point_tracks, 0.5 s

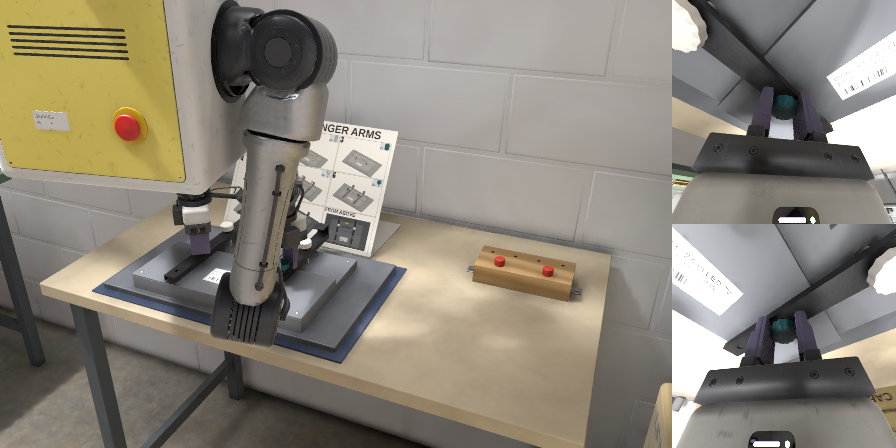R -110 79 1271, 1 89 45, 78 -29 55, 28. L -291 44 1347, 1 89 45, 21 44 -87, 27. Base. Camera 1531, -1 -89 -45
0: (278.0, 208.8, 1.217)
1: (270.9, 266.0, 1.258)
2: (290.7, 258.4, 1.284)
10: (193.5, 192.2, 1.294)
11: (199.7, 248.6, 1.326)
12: (199.3, 238.3, 1.368)
base: (0.000, 0.000, 0.000)

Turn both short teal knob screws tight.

0: (278.5, 208.8, 1.217)
1: (269.7, 266.7, 1.255)
2: (292.6, 257.7, 1.287)
10: (194.4, 192.2, 1.294)
11: (200.8, 250.2, 1.320)
12: (200.1, 236.7, 1.375)
